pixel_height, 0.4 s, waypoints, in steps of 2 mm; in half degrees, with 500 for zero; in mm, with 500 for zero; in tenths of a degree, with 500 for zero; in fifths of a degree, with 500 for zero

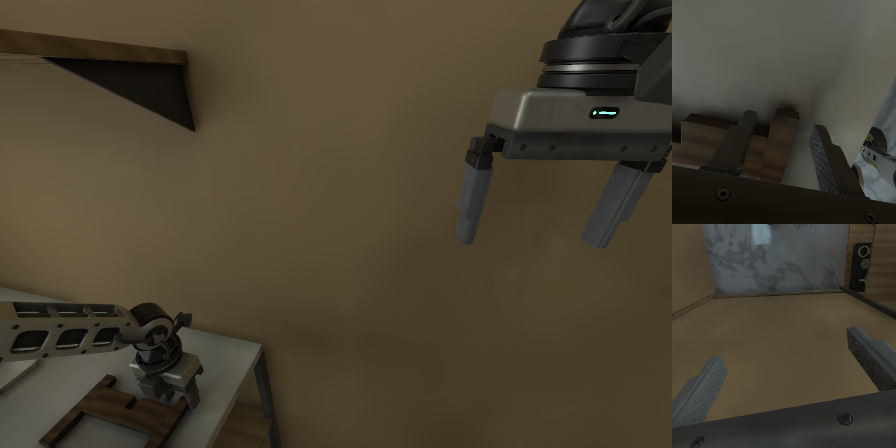R 185 128 226, 0 100 0, -100 0 5, 110. L -315 575 326, 0 100 0, 97 0 -23, 50. Base. Head 3 28. Camera 1364, 0 47 88, 100 0 0

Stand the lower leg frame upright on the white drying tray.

R530230618 L182401387500500500500 B500500500
